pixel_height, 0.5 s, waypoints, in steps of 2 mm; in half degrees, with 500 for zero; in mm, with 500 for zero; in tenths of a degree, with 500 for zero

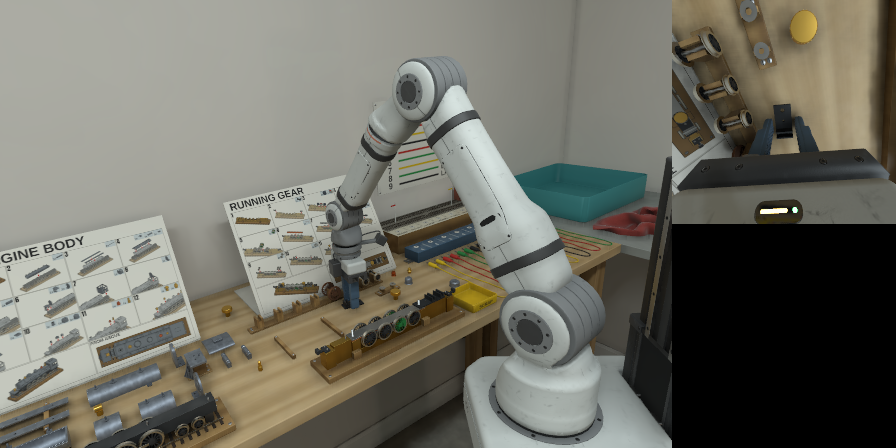R -7 528 946, 0 100 0, 37 0 -93, 31. Base. Camera 1403, -3 33 94, 100 9 0

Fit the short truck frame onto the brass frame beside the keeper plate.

R350300436500500500469 B500500500
